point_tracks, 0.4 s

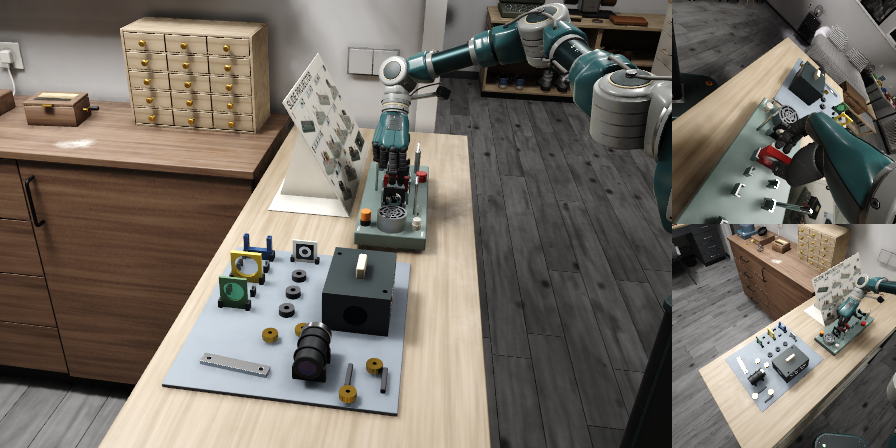R 135 -106 1402, -1 87 50, -15 49 -86, 18, tips 16 31 124, 24 63 126, 7 64 126, -10 42 58, -22 40 52. Base. Camera 695, 2 -87 -49
0: (399.1, 124.3, 1.342)
1: (396.2, 171.8, 1.418)
2: (395.0, 179.0, 1.386)
3: (0.016, 0.031, 0.124)
4: (0.024, 0.063, 0.126)
5: (0.007, 0.064, 0.126)
6: (-0.010, 0.042, 0.058)
7: (-0.022, 0.040, 0.052)
base: (0.000, 0.000, 0.000)

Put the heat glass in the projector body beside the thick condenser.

0: (399.5, 123.4, 1.342)
1: (396.5, 171.0, 1.418)
2: (395.4, 178.1, 1.386)
4: (0.023, 0.063, 0.126)
5: (0.006, 0.063, 0.125)
6: (-0.010, 0.040, 0.066)
7: (-0.022, 0.039, 0.060)
